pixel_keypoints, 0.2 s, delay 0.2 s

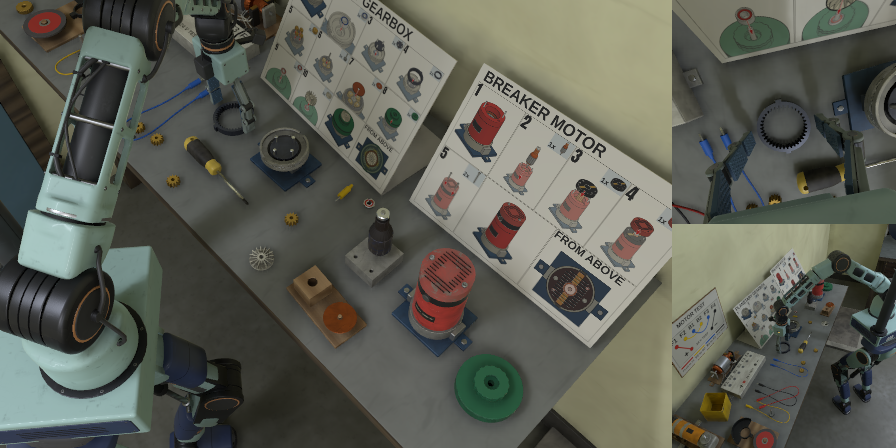R -220 -240 1325, 1 55 84, 67 62 -41, 102. Base. Camera 1005, 0 -55 -84

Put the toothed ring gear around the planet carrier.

R388270504379310504414357504
